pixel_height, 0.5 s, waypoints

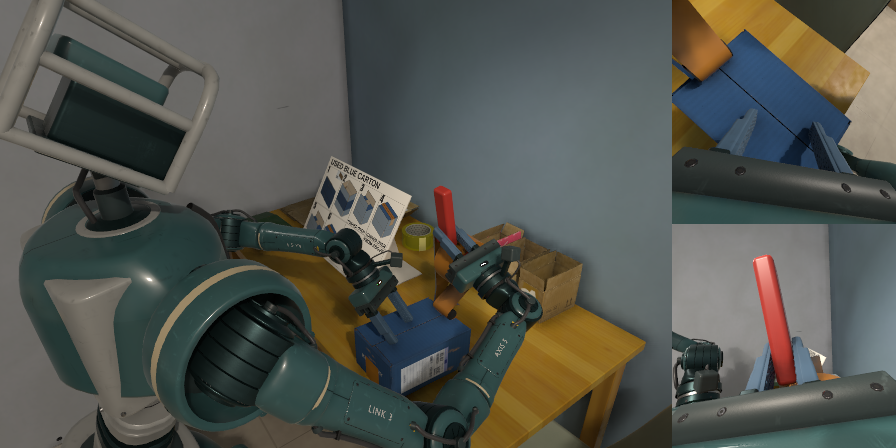R 188 445 789, -49 -43 76, 87 -18 46, 22. L 86 639 730, 50 81 -31, -53 0 -85, 66. Base. Camera 756, -3 46 88, 100 7 0

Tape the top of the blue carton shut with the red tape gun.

R438233306500500500478 L398326117500499501499 B500500500
